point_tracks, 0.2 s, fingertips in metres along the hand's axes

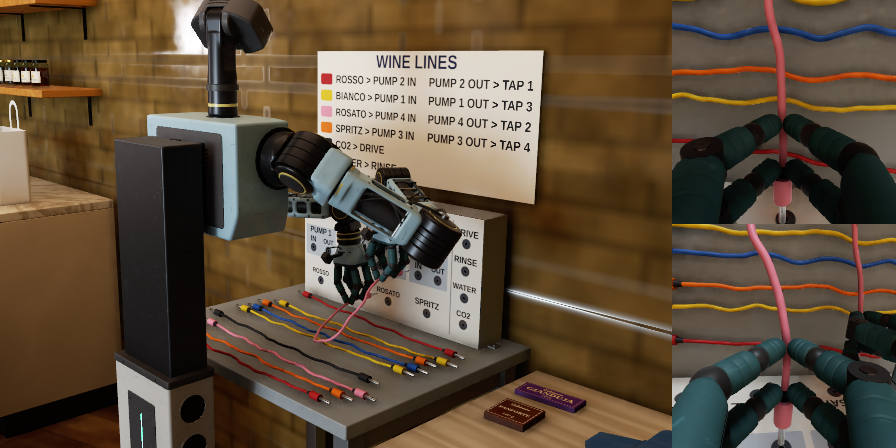R 117 115 1815, -5 95 31, -72 -25 65, 0, tips 19 -6 132, 19 10 132, -19 10 131, -19 -9 131. L 44 177 1907, 8 98 16, -68 -6 73, 0, tips 19 7 132, 19 -9 132, -19 -10 131, -19 8 131. Base. Camera 663, 1 -98 -21
0: (388.6, 223.3, 1.778)
1: (388.2, 273.2, 1.809)
2: (381.7, 270.8, 1.822)
3 thumb: (0.019, -0.006, 0.132)
4 index: (0.019, 0.010, 0.132)
5 middle: (-0.019, 0.010, 0.131)
6 ring: (-0.019, -0.009, 0.131)
10: (349.0, 247.4, 1.888)
11: (350.0, 294.7, 1.914)
12: (355.7, 295.7, 1.900)
13 thumb: (0.019, 0.007, 0.132)
14 index: (0.019, -0.009, 0.132)
15 middle: (-0.019, -0.010, 0.131)
16 ring: (-0.019, 0.008, 0.131)
base: (0.000, 0.000, 0.000)

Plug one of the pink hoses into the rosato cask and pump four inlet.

0: (394.8, 229.7, 1.799)
1: (394.5, 278.9, 1.830)
2: (388.0, 276.4, 1.843)
3 thumb: (0.019, 0.003, 0.128)
4 index: (0.019, -0.001, 0.127)
5 middle: (-0.019, 0.000, 0.127)
6 ring: (-0.019, -0.001, 0.128)
10: (355.6, 257.2, 1.910)
11: (357.2, 303.8, 1.936)
12: (362.8, 304.8, 1.922)
13 thumb: (0.019, -0.008, 0.125)
14 index: (0.019, 0.011, 0.122)
15 middle: (-0.019, 0.007, 0.123)
16 ring: (-0.019, -0.008, 0.122)
